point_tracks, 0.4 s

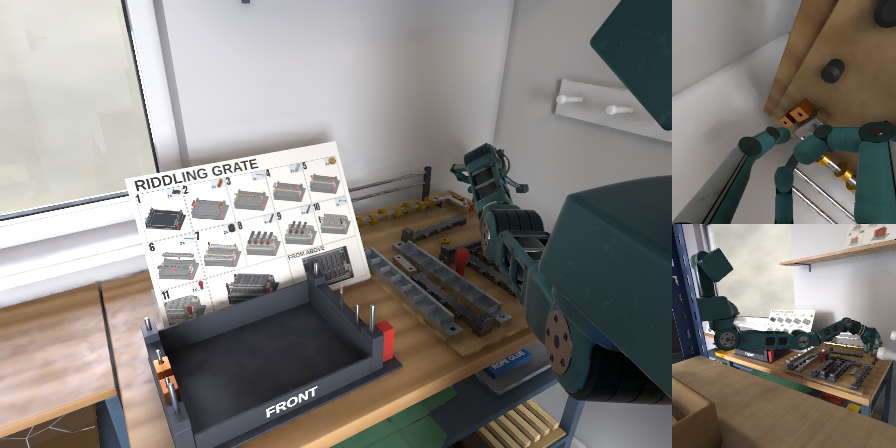R 362 -93 1219, -7 31 95, -87 44 -21, 10, tips 0 0 152, 18 10 112, -17 10 113. Base. Camera 562, -1 -89 -46
0: (488.0, 169.1, 1.106)
1: (475.2, 185.7, 1.223)
2: (466.0, 190.6, 1.216)
3: (0.000, 0.000, 0.152)
4: (0.018, 0.010, 0.112)
5: (-0.017, 0.010, 0.113)
base: (0.000, 0.000, 0.000)

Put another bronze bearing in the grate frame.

0: (486.2, 177.3, 1.118)
1: (473.8, 193.2, 1.235)
2: (464.5, 197.9, 1.228)
3: (0.000, 0.000, 0.153)
base: (0.000, 0.000, -0.001)
